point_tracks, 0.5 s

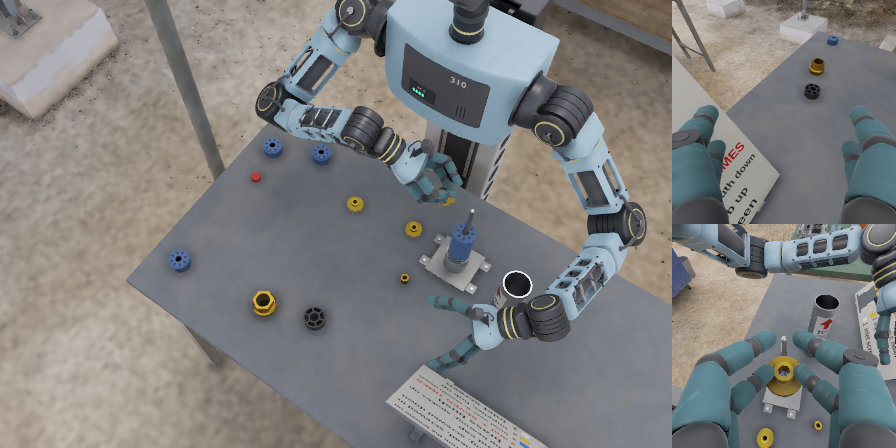R 230 -71 1313, 81 52 27, -39 83 -41, 13, tips 19 -14 130, 19 15 130, -19 17 131, -19 -17 131. L 202 218 1290, -85 21 48, 4 -89 45, 112, tips 19 66 131, 19 -66 131, -19 -66 131, -19 66 131. Base. Camera 1477, -3 -45 -89
0: (401.6, 156.1, 1.280)
1: (450.4, 181.8, 1.320)
2: (445.2, 194.9, 1.306)
3: (0.019, -0.014, 0.130)
4: (0.019, 0.015, 0.130)
5: (-0.019, 0.017, 0.131)
6: (-0.019, -0.017, 0.131)
10: (494.3, 324.1, 1.232)
11: (435.0, 301.1, 1.320)
12: (437.3, 364.9, 1.260)
13: (0.019, 0.066, 0.131)
14: (0.019, -0.066, 0.131)
15: (-0.019, -0.066, 0.131)
16: (-0.019, 0.066, 0.131)
base: (0.000, 0.000, 0.000)

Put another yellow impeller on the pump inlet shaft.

0: (429.7, 167.7, 1.274)
1: (478.1, 192.7, 1.313)
2: (473.4, 205.9, 1.300)
3: (0.019, -0.015, 0.130)
4: (0.019, 0.016, 0.130)
5: (-0.019, 0.016, 0.130)
6: (-0.019, -0.016, 0.130)
10: (494.6, 324.5, 1.232)
11: (435.2, 301.3, 1.320)
12: (437.5, 365.2, 1.260)
